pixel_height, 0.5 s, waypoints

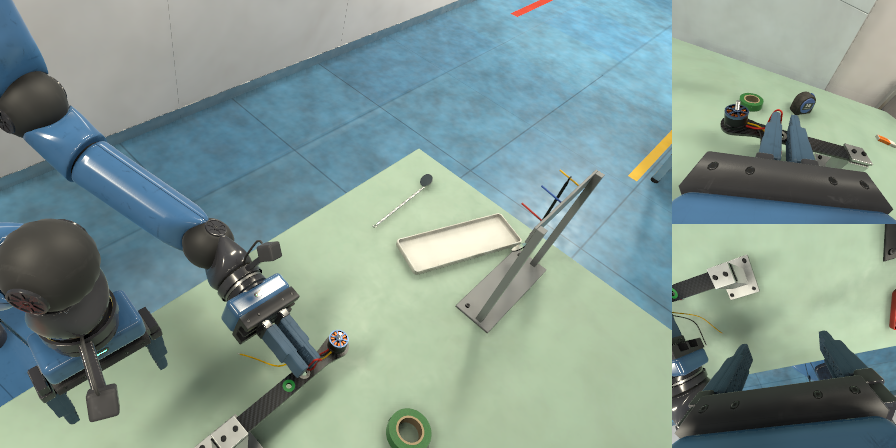R -171 584 242, 5 100 -1, -77 4 -64, 94. L 49 639 308, 68 16 -72, -70 -14 -70, 13. Camera 726, 11 75 66, 99 -14 0

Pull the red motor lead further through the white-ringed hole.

R114380142 L288340100505500504500
